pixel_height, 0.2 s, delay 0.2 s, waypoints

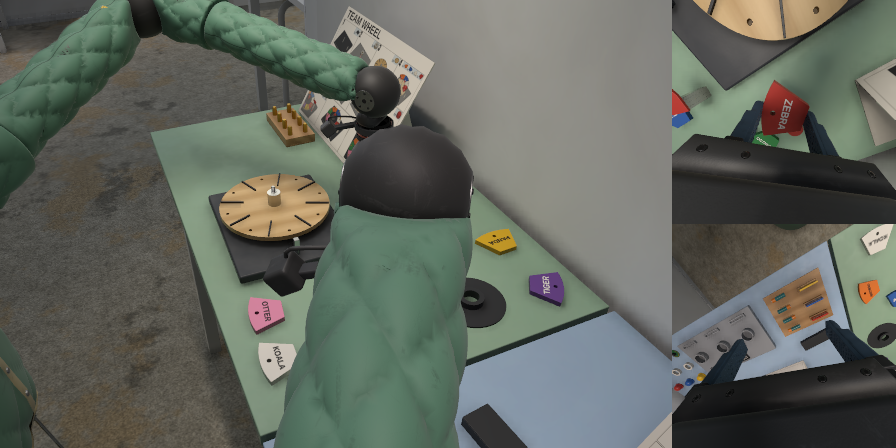R 44 419 315, 0 100 0, -15 0 99, 110. L 66 626 935, 1 100 1, 37 -1 93, 56. Base. Camera 706, 0 60 80, 100 1 0

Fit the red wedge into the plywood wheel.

R389391287500499500500 L314198094499433501490 B500499500
